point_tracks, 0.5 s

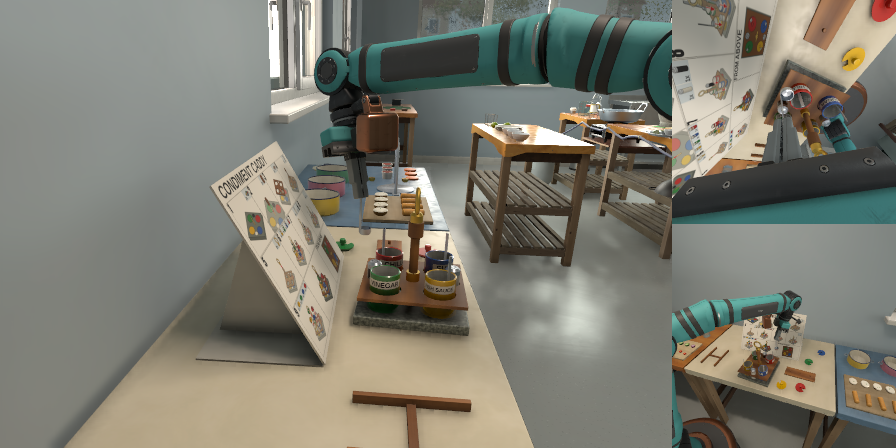R 46 -60 879, 15 99 0, 89 -14 44, 1. Camera 408, 1 -95 -31
0: (349.6, 127.6, 0.879)
1: (354.6, 191.5, 0.874)
2: (364.3, 190.3, 0.884)

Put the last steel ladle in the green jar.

0: (362.9, 138.2, 0.764)
1: (371.5, 211.4, 0.762)
2: (380.9, 209.6, 0.773)
